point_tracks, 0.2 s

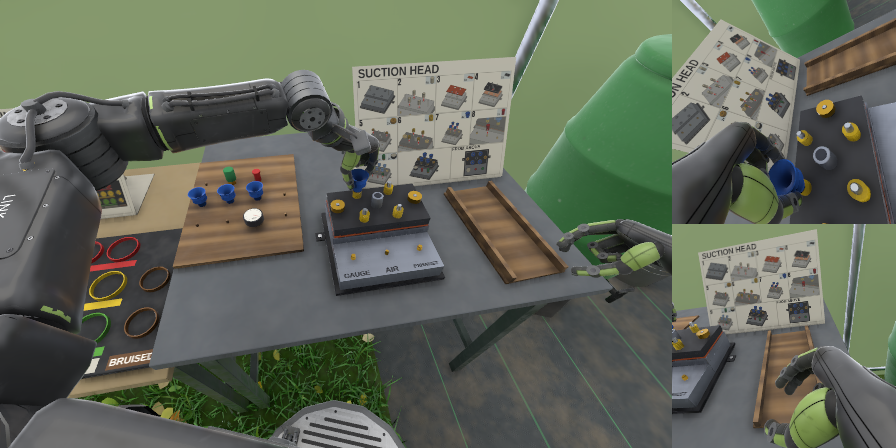R 421 58 487, -71 39 58, 10 -76 64, 37, tips 15 21 124, 23 73 125, 7 73 125, -10 40 66, -21 39 59. L 48 -95 585, 1 64 77, -77 49 -40, 15, tips 16 -25 124, 16 -66 125, 7 -45 63, -10 -43 56, -22 -42 51. Base. Head 10 49. Camera 510, 0 -66 -75
0: (669.2, 230.1, 0.417)
1: (580.5, 269.9, 0.468)
2: (565.9, 242.8, 0.505)
3: (0.015, 0.021, 0.124)
4: (0.023, 0.073, 0.125)
5: (0.007, 0.073, 0.125)
6: (-0.010, 0.040, 0.066)
7: (-0.021, 0.039, 0.059)
10: (361.1, 126.8, 0.493)
11: (351.5, 181.8, 0.578)
12: (363.7, 174.7, 0.592)
13: (0.016, -0.025, 0.124)
14: (0.016, -0.066, 0.125)
15: (0.007, -0.045, 0.063)
16: (-0.010, -0.043, 0.056)
17: (-0.022, -0.042, 0.051)
base: (0.000, 0.000, 0.000)
head: (0.180, 0.853)

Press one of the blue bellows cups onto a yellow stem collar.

0: (669.0, 230.0, 0.417)
1: (580.5, 269.8, 0.469)
2: (565.8, 242.7, 0.505)
7: (-0.022, 0.039, 0.059)
10: (360.9, 134.8, 0.505)
11: (353.6, 186.5, 0.592)
12: (360.6, 182.5, 0.600)
13: (0.020, -0.064, 0.107)
14: (0.022, -0.030, 0.107)
16: (-0.010, -0.044, 0.056)
17: (-0.021, -0.041, 0.051)
base: (0.000, 0.000, -0.001)
